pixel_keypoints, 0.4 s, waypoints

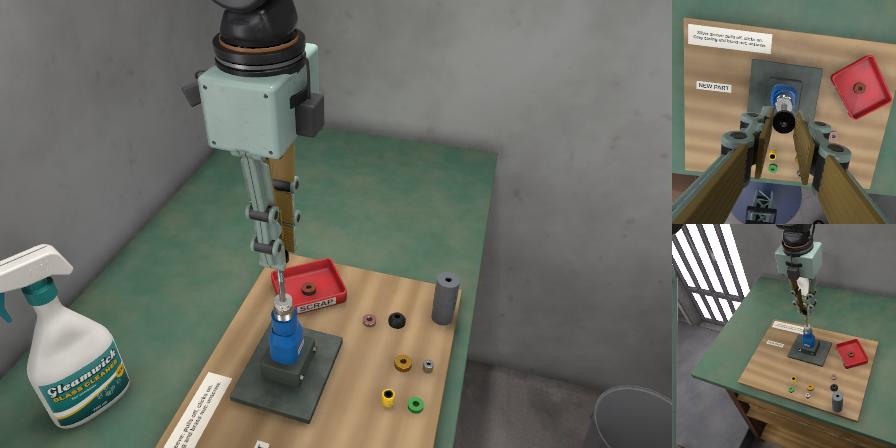R -74 24 687, 0 78 62, 32 -59 74, 25. Camera 727, 0 -78 -62

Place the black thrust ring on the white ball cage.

R436439529437568529449538523
